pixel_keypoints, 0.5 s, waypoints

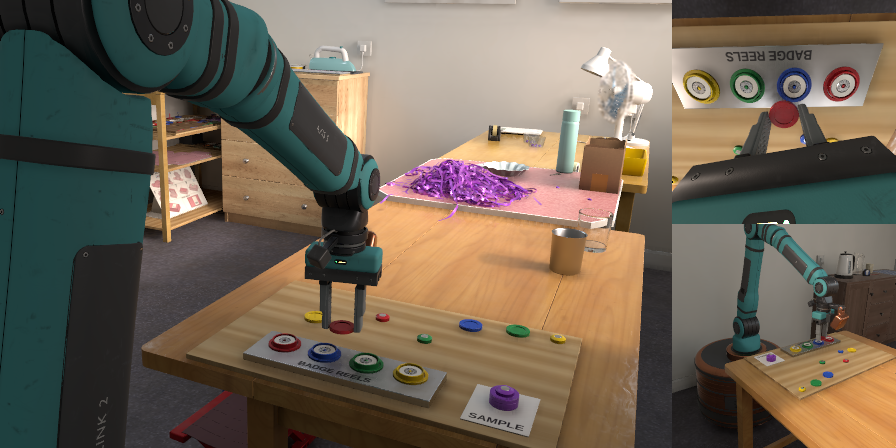R 10 152 1028, -2 96 28, -97 -8 21, 39. Camera 508, 3 -96 -29

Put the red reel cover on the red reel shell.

R449530508465641508433634507
